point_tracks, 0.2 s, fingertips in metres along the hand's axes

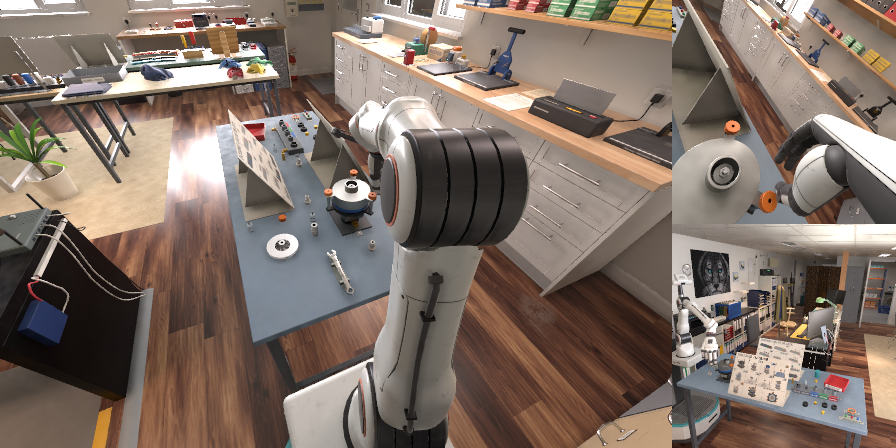R 148 -127 859, 1 71 70, 61 -56 56, 27, tips 13 46 175, 34 94 178, 9 93 178, -14 57 94, -31 55 85. Base. Head -22 45. Camera 689, 0 -71 -71
0: (384.1, 152.0, 0.774)
1: (375.9, 188.1, 0.846)
2: (383.2, 181.4, 0.872)
3 thumb: (0.013, 0.046, 0.175)
4 index: (0.034, 0.094, 0.178)
5 middle: (0.009, 0.093, 0.178)
6 ring: (-0.014, 0.057, 0.094)
7 little: (-0.031, 0.055, 0.085)
base: (0.000, 0.000, 0.000)
head: (-0.384, 0.782)

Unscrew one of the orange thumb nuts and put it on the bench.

0: (378.6, 151.4, 0.777)
1: (370.7, 187.5, 0.848)
2: (378.3, 180.7, 0.875)
3 thumb: (0.025, 0.044, 0.176)
7 little: (-0.030, 0.056, 0.085)
